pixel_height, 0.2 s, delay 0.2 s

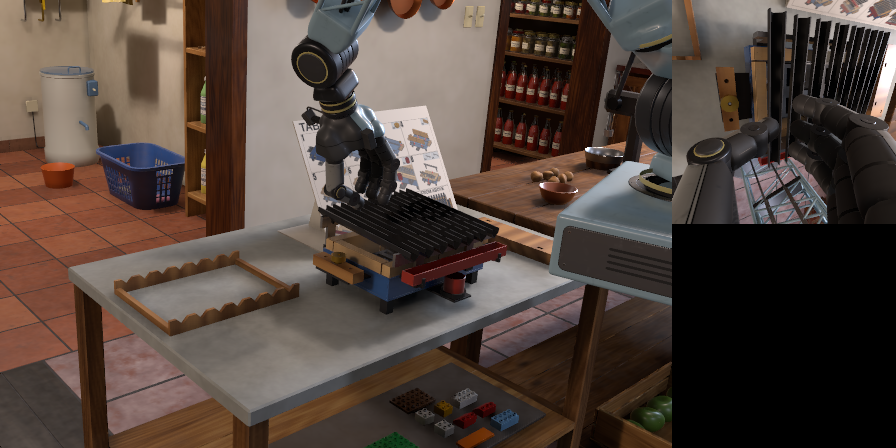R 69 391 1283, 28 90 33, 70 -43 57, 11, tips 0 -17 176, 30 18 178, 0 17 178, -30 17 178. Base. Camera 599, 2 33 94, 100 -5 0

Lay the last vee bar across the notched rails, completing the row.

R379153287500500499536t500479500i500519500m500519500r500519500 B500500500
